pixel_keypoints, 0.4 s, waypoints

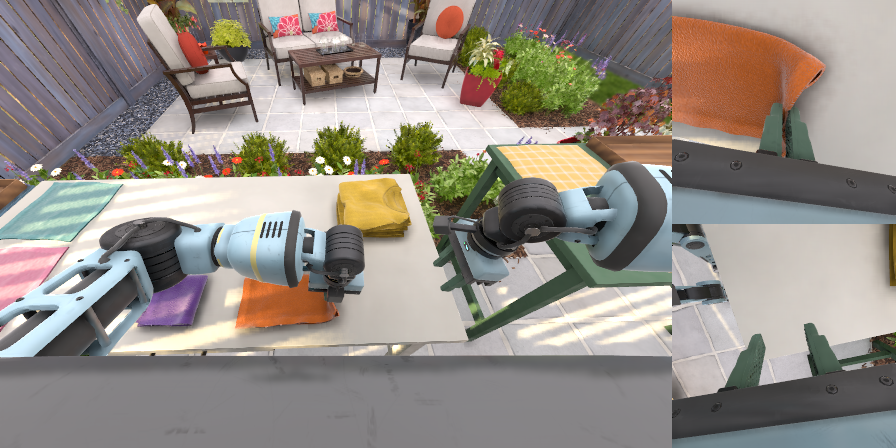R 228 106 482, -21 60 77, -1 -79 62, 45. L -14 175 558, -13 61 78, 99 9 10, 6. Base. Head 0 52. Camera 1362, 0 -62 -78

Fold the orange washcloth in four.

R646528500 L488559437489596448481596450 E501500
